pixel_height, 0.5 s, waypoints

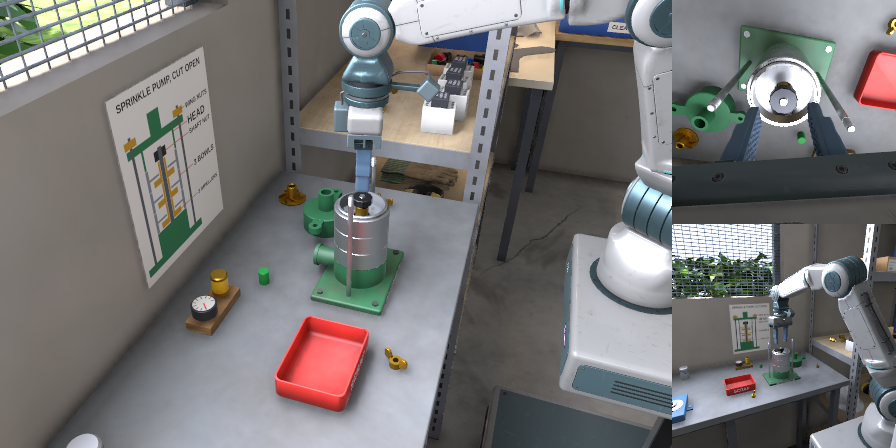R 44 426 759, -1 100 0, -6 0 -100, 44. Base. Camera 629, 0 56 83, 100 -1 0

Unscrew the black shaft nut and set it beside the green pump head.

R361195166500502500500 B500500500
